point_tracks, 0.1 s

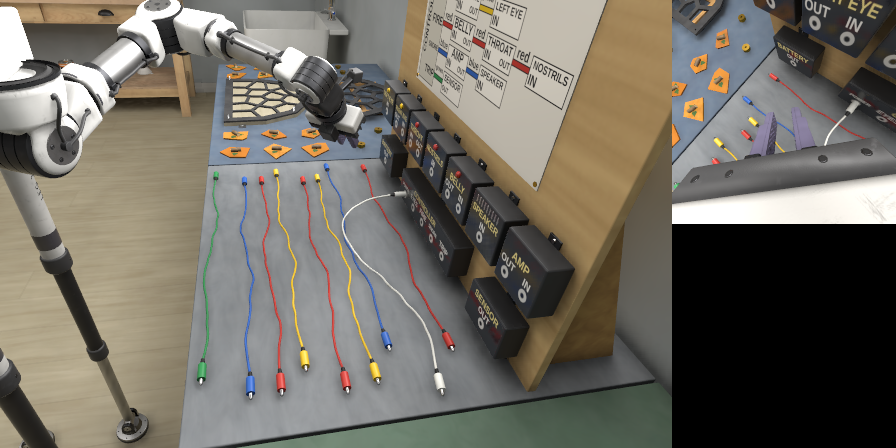R 27 -188 985, 29 30 91, 87 32 -38, 22. Base. Camera 574, 5 -81 -58
0: (330.9, 110.5, 0.876)
1: (338.6, 136.9, 0.993)
2: (355.2, 141.5, 0.977)
base: (0.000, 0.000, 0.000)

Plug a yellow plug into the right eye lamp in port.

0: (326.4, 113.4, 0.897)
1: (328.2, 138.4, 1.015)
2: (345.5, 141.7, 1.005)
